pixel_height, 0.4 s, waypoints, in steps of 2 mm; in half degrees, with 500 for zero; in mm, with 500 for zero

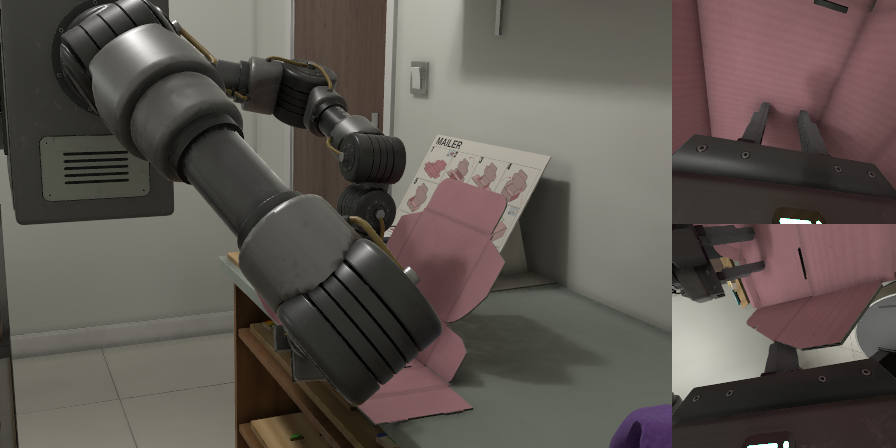R -44 413 1058, -17 48 86, 9 88 -47, 0. L 50 449 1205, 0 100 0, 93 0 36, 40. Camera 1264, 0 22 98, 100 -2 0

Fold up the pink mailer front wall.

R340333432462490491501 L361338404500500499501
